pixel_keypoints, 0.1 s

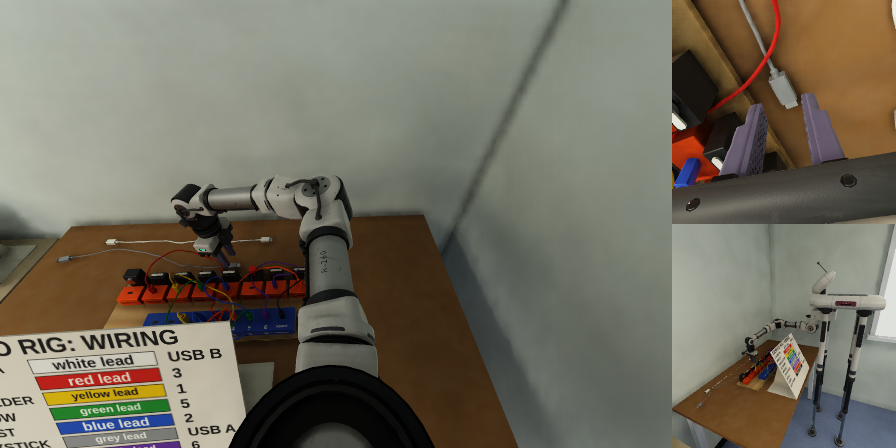R -326 101 778, 11 70 70, 13 -71 69, 30. Base. Camera 1482, 0 -69 -72

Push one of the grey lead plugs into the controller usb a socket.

R369513517389562512396542511 B500500500
